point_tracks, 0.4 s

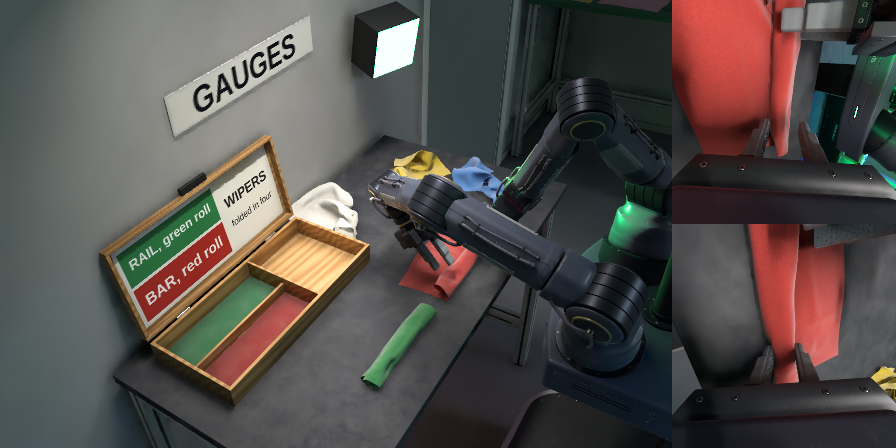R 353 58 1584, -30 57 76, -77 -62 16, 28. L 253 91 1503, 60 79 14, 57 -30 -76, 39. Base. Camera 1068, -7 -79 -62
0: (498.8, 218.3, 1.493)
1: (482.6, 251.9, 1.580)
2: (467.4, 240.1, 1.588)
10: (411.5, 221.6, 1.486)
11: (449.5, 258.0, 1.481)
12: (432.2, 264.1, 1.526)
base: (0.000, 0.000, 0.000)

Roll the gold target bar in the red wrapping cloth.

0: (486.7, 212.1, 1.504)
1: (477.2, 248.0, 1.585)
2: (467.6, 242.7, 1.594)
10: (420.3, 217.3, 1.462)
11: (451.9, 258.3, 1.477)
12: (432.0, 260.4, 1.519)
